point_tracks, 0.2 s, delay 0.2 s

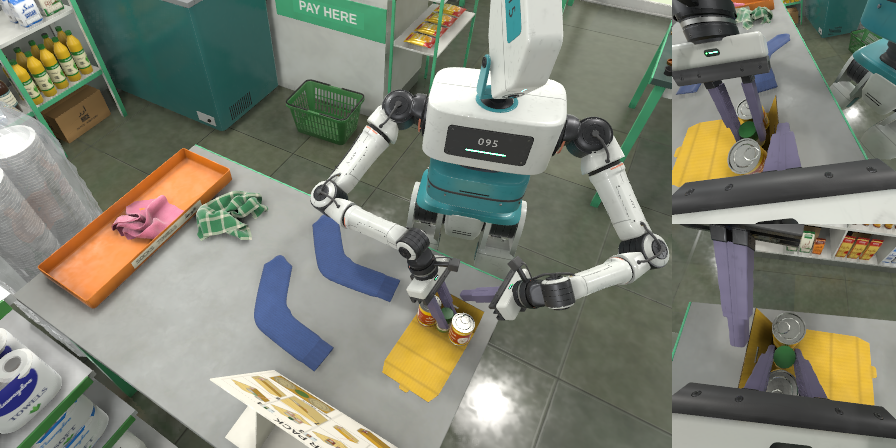R 291 246 1241, 42 77 47, -59 63 -51, 35. L 344 188 1247, -54 15 83, 59 -63 50, 0. Base. Camera 1172, -4 -65 -76
0: (431.1, 284.3, 1.184)
1: (450.8, 309.3, 1.255)
2: (441.1, 324.5, 1.227)
10: (503.8, 293.3, 1.147)
11: (467.3, 291.8, 1.252)
12: (463.9, 297.2, 1.242)
base: (0.000, 0.000, 0.000)

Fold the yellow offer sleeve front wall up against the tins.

0: (430.9, 285.3, 1.187)
1: (447.5, 314.7, 1.249)
2: (444.0, 320.3, 1.239)
10: (501.9, 296.1, 1.139)
11: (465.3, 294.4, 1.243)
12: (461.8, 299.9, 1.233)
